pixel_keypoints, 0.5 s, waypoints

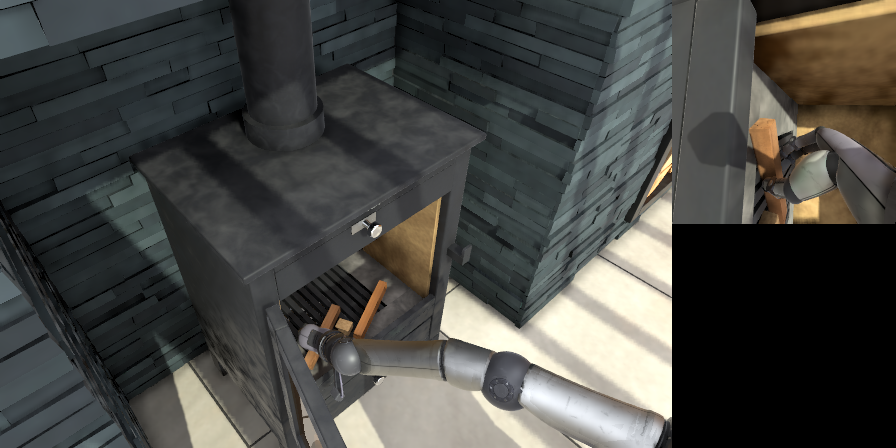R -41 263 1164, 16 17 97, -93 -31 21, 17, tips 12 22 105, 20 51 106, 5 52 105, -8 36 47. Camera 1252, -4 -73 -69

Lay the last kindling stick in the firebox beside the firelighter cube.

R470666475492669476470656479t501491500i500513500m500511500r500500502
